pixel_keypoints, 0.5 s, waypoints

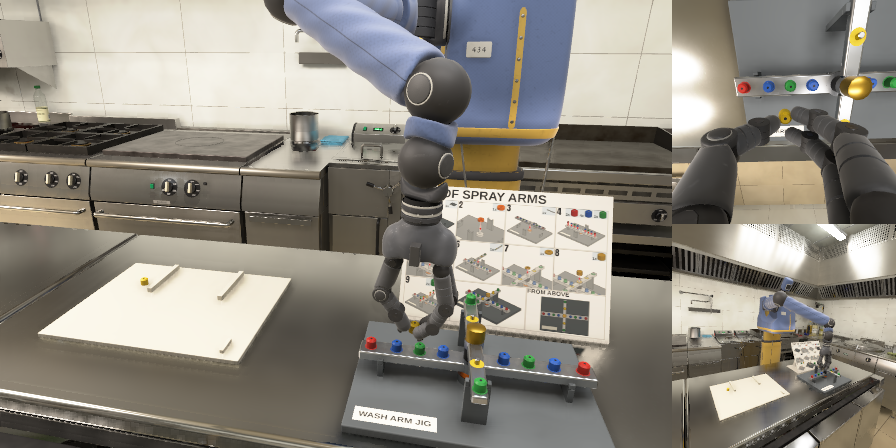R 125 157 760, 0 93 36, 95 11 -28, 9, tips 0 -16 176, 15 18 178, -15 12 178. Base. Camera 565, 0 -93 -36

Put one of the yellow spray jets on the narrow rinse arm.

R645558434628664436644666440t500501499i500498499m500500500 B500500500
